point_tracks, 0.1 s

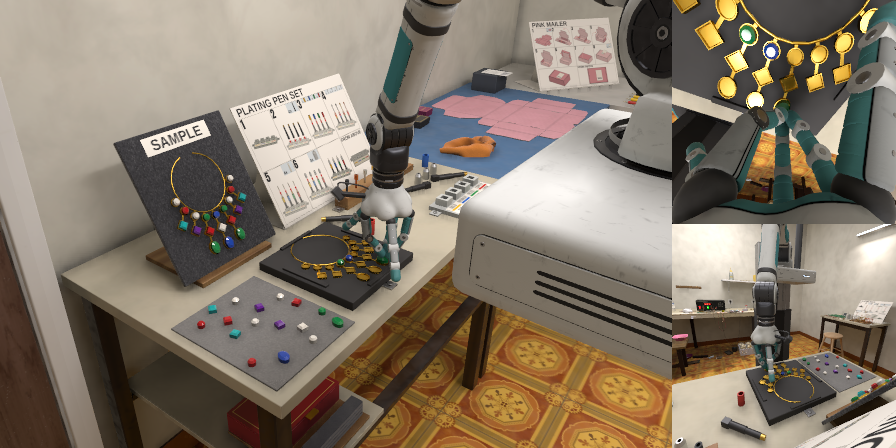R 98 53 1135, 0 88 47, 92 -19 35, 0, tips 0 -6 146, 108 -35 134, 6 5 150, -7 5 148, -112 -36 130. Base. Camera 1371, 0 -88 -47
0: (386.0, 195.7, 1.079)
1: (379.2, 250.3, 1.131)
2: (387.9, 248.3, 1.138)
3: (0.000, -0.006, 0.146)
4: (0.108, -0.035, 0.134)
5: (0.006, 0.005, 0.150)
6: (-0.007, 0.005, 0.148)
7: (-0.112, -0.036, 0.130)
base: (0.000, 0.000, 0.000)

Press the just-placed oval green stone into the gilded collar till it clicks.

0: (385.9, 200.6, 1.081)
1: (379.1, 254.7, 1.135)
2: (387.8, 252.6, 1.142)
3: (0.000, -0.003, 0.145)
4: (0.109, -0.036, 0.132)
5: (0.001, 0.001, 0.147)
6: (-0.001, 0.002, 0.146)
7: (-0.108, -0.035, 0.133)
